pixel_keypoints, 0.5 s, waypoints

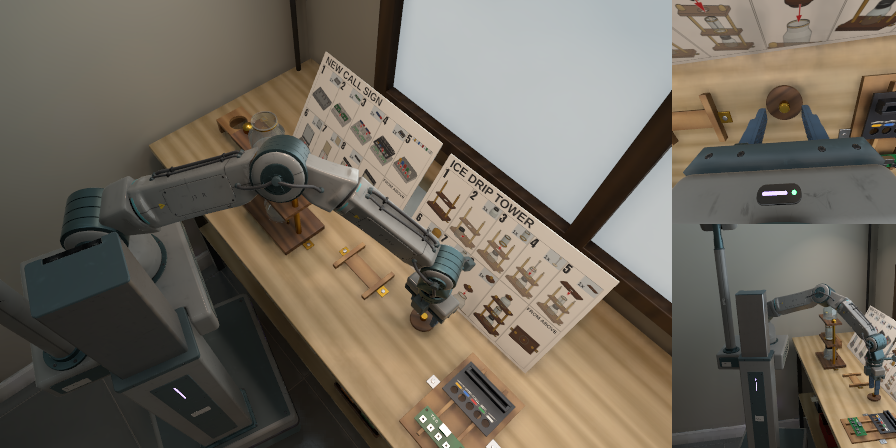R 203 201 1105, 1 53 85, 63 65 -42, 50. Base. Camera 1095, -1 -54 -84

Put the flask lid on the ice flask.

R595605522577619520597652520 B500500500
